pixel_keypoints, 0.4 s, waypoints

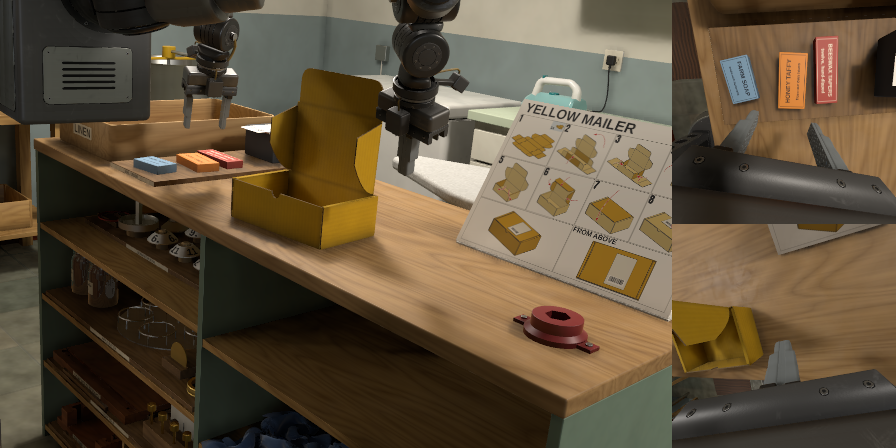R 114 -94 1328, -5 81 59, 69 45 -56, 0. L -288 -224 1800, -19 86 47, 90 -3 42, 69. Base. Camera 454, 8 -95 -29

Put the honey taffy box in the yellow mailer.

R576315500564409500573416500 L375274531383347533348349527 B500500500
